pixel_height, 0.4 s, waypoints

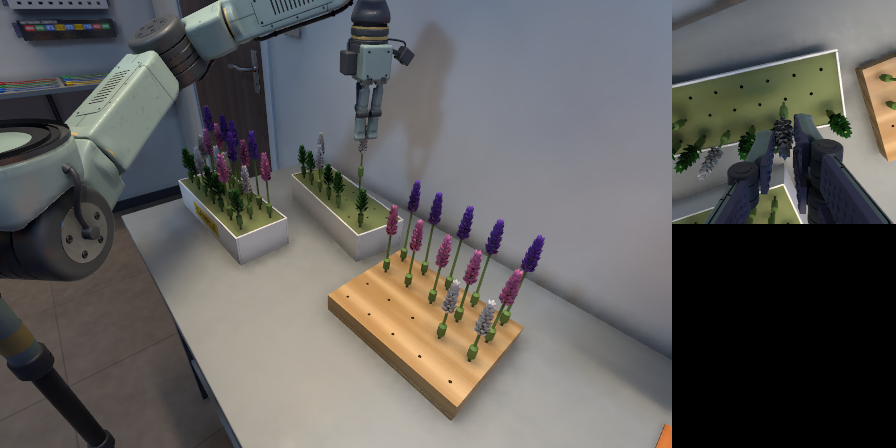R 58 217 647, 0 100 -1, 32 -1 -95, 14. Base. Camera 461, 1 56 83, 100 -2 0

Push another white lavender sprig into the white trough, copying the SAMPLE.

R338123231500500500497
